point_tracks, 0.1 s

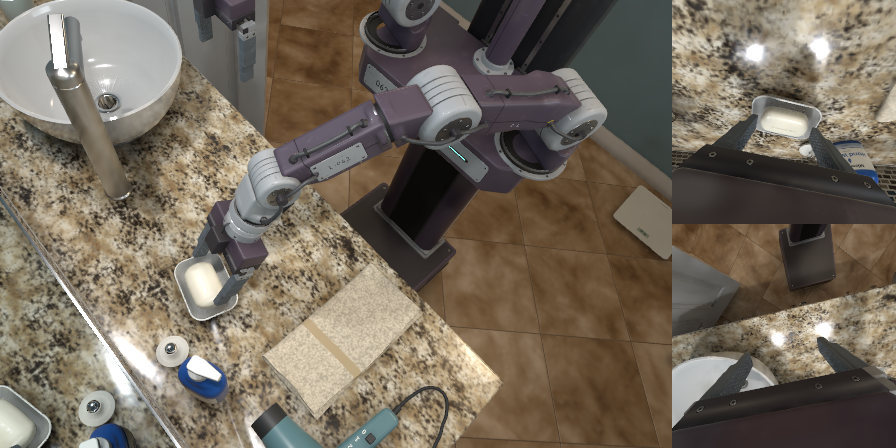R -199 -309 842, -15 47 87, 67 69 -26, 110. L -220 89 822, -51 58 63, 48 80 -36, 88. Camera 847, 16 -48 -87
0: (220.9, -7.7, 0.738)
1: (203.3, 31.2, 0.859)
2: (247.3, 74.2, 0.825)
10: (236.0, 234.8, 0.746)
11: (222.4, 299.8, 0.802)
12: (199.1, 248.1, 0.841)

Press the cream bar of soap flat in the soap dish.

0: (221.4, -7.9, 0.738)
1: (203.5, 31.0, 0.859)
2: (247.5, 74.0, 0.825)
10: (249.1, 220.5, 0.722)
11: (234.4, 288.5, 0.779)
12: (209.8, 235.8, 0.818)
